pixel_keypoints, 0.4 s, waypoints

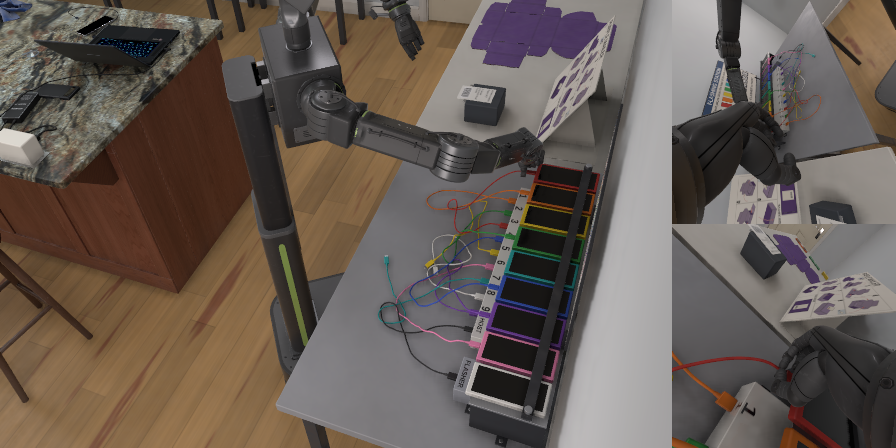R 534 -146 1843, 17 70 69, 39 -69 61, 0, tips 15 30 91, 17 43 92, 5 37 62, -8 34 55, -18 33 50. L 229 -498 1932, 45 61 65, -5 -71 70, 15, tips 14 -20 91, 14 -59 92, 6 -37 62, -8 -34 56, -17 -33 50. Base. Camera 1370, -11 -69 -71

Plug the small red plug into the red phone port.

R692372498690426498692419498t501508496i501493495m500500498r500500498l500500498 L560199500575245499577252502t500500500i500500500m500500500r500500499l500500499 B500500500
